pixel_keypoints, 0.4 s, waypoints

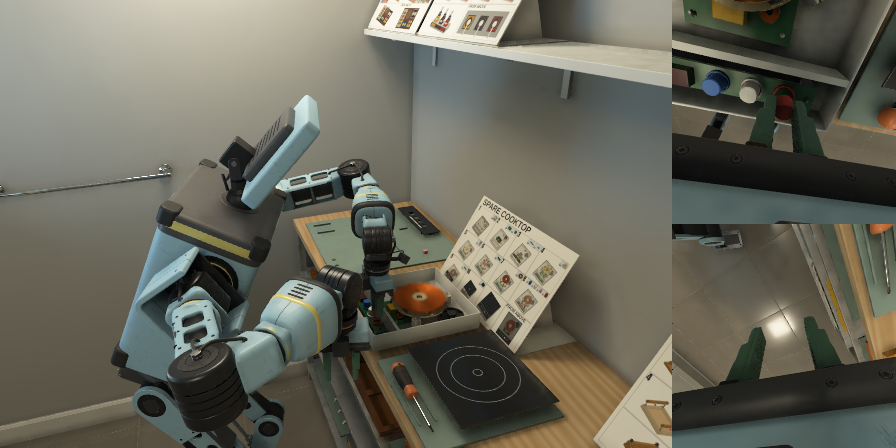R 12 304 1027, 3 90 43, 100 -4 0, 44. L 110 229 1342, 4 91 42, 28 39 -88, 18. Base. Camera 855, -4 -91 -42

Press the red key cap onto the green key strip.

R503649500489721500520718501 L540571503542632509539627497 B500501500
